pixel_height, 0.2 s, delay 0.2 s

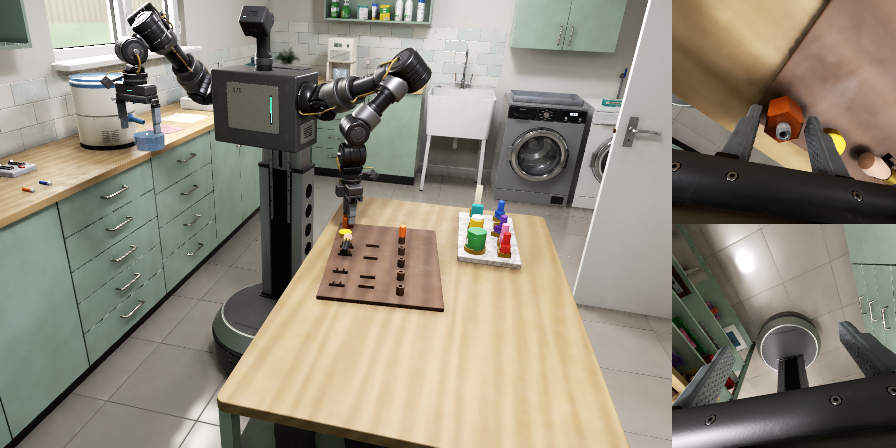R -554 341 1442, 0 100 0, -92 0 40, 110. L 63 621 1477, 0 100 0, 27 0 -96, 46. Base. Camera 665, 1 40 92, 100 -3 0

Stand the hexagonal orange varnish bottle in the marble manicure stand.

R140126324 L348217044500500500460 B500500500
